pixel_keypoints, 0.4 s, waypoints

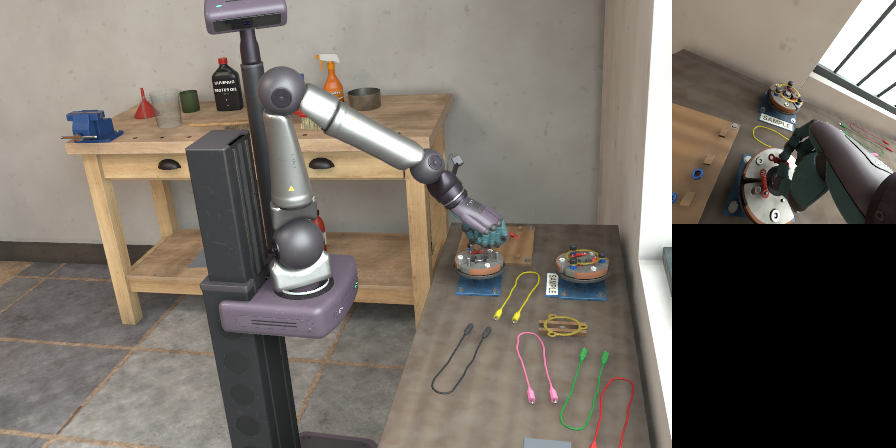R 337 55 1691, 17 84 51, 87 11 -48, 0, tips 18 36 106, 19 55 108, 7 45 63, -10 43 56, -22 42 51. Base. Camera 829, -10 -91 -39

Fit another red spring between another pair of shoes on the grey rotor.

R645481496646548496655550495t500507497i501494497m500499500r500500500l500500500 B500500500
